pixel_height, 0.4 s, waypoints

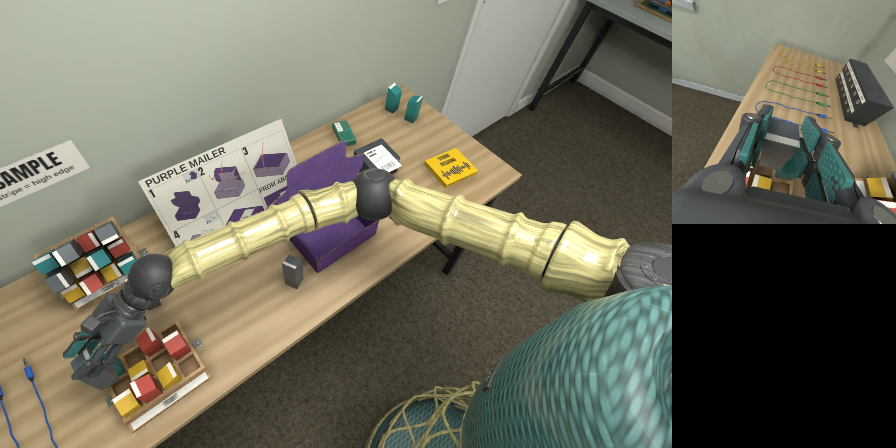R -464 819 217, -64 57 -51, -62 2 79, 39. Base. Camera 1053, 3 83 56, 100 -4 0

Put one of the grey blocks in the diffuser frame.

R095363193500500499491 B500500500
